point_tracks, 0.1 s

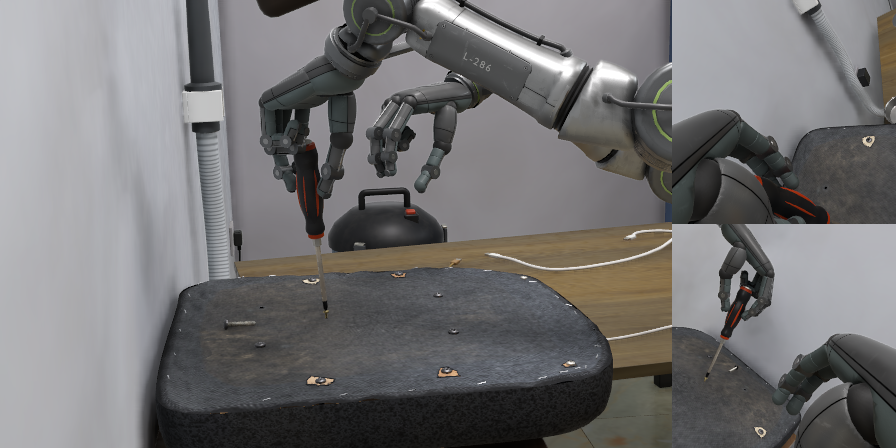R 97 -71 1563, -29 95 -15, -80 -32 -51, 44, tips 18 24 148, 28 86 149, 8 86 149, -12 48 79, -26 47 71. L -29 -52 1322, -6 96 26, 72 22 -66, 26, tips 17 -33 148, 28 -76 149, 7 -78 149, -12 -48 78, -25 -47 71. Camera 672, -4 -97 -23
0: (427.2, 92.9, 1.581)
1: (421.0, 180.0, 1.579)
2: (386.1, 164.2, 1.546)
3: (0.018, 0.024, 0.148)
4: (0.028, 0.086, 0.149)
5: (0.008, 0.086, 0.149)
6: (-0.012, 0.048, 0.079)
7: (-0.026, 0.047, 0.071)
10: (316.0, 78.4, 1.291)
11: (324.1, 182.8, 1.307)
12: (297.1, 175.4, 1.337)
13: (0.017, -0.033, 0.148)
14: (0.028, -0.076, 0.149)
15: (0.007, -0.078, 0.149)
16: (-0.012, -0.048, 0.078)
17: (-0.025, -0.047, 0.071)

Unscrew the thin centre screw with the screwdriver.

0: (427.2, 93.0, 1.581)
1: (421.0, 180.1, 1.579)
2: (386.1, 164.2, 1.547)
5: (0.008, 0.087, 0.148)
6: (-0.012, 0.048, 0.078)
7: (-0.025, 0.047, 0.071)
10: (315.9, 78.5, 1.292)
11: (319.2, 181.6, 1.313)
12: (301.8, 176.8, 1.332)
13: (0.018, -0.032, 0.148)
14: (0.028, -0.071, 0.149)
15: (0.007, -0.079, 0.149)
17: (-0.025, -0.047, 0.070)
